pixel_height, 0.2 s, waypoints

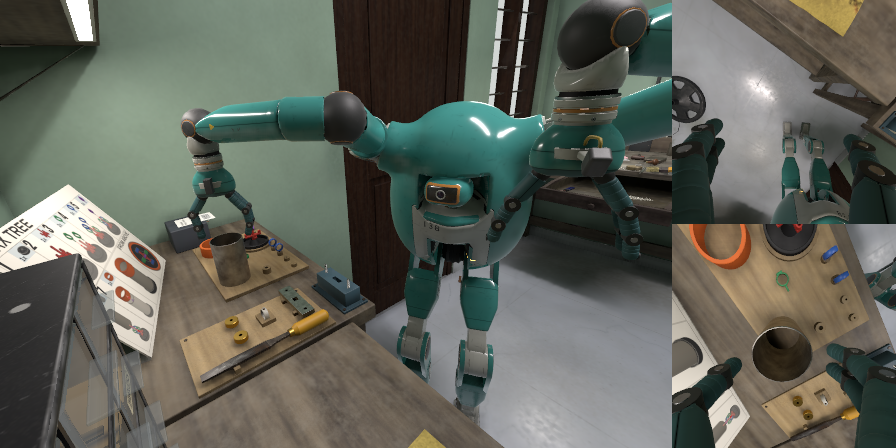R -284 272 672, 0 100 0, 99 0 10, 93, tips 0 -55 146, 12 54 147, -12 55 147. L 278 199 376, 0 100 0, -91 0 41, 126, tips 0 75 145, 12 -74 147, -12 -74 147. Base. Camera 415, -3 38 92, 100 8 0

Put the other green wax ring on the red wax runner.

R224229143500500500502t500499500i500502500m500500500 L556237216 B500500500
